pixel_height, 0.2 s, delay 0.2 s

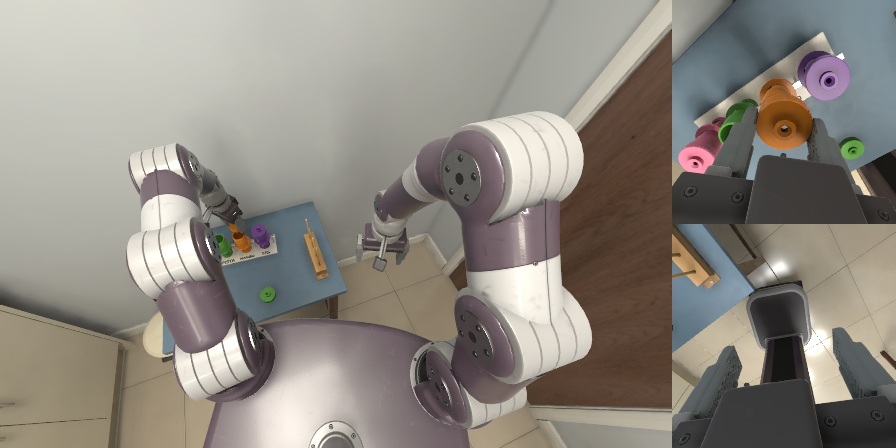R 115 627 319, 0 100 0, 100 0 -9, 94. L -343 744 500, 4 100 7, 88 -1 -48, 52. Base. Camera 918, 0 83 56, 100 0 0

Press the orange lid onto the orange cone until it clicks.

R378256290500500500500 L231227167500504501488 B500500500
